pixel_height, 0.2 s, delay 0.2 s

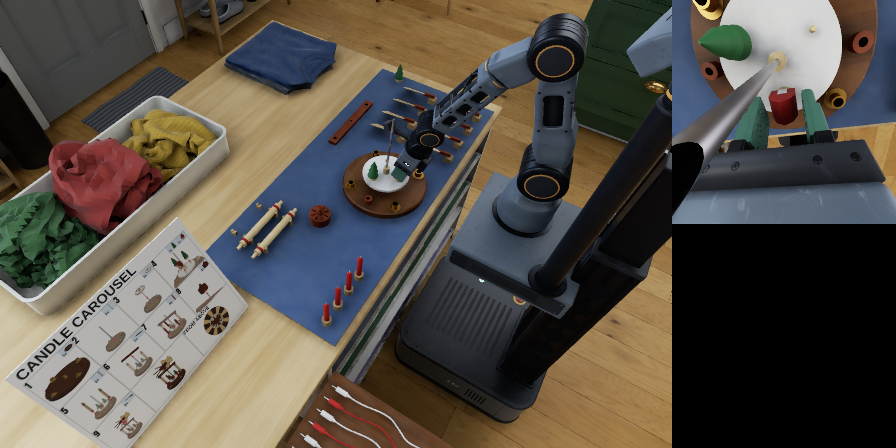R 189 974 901, -25 96 16, 54 0 84, 39. Base. Camera 1083, 0 81 59, 100 0 0

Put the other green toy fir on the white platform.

R407153148501502502509 B500500500
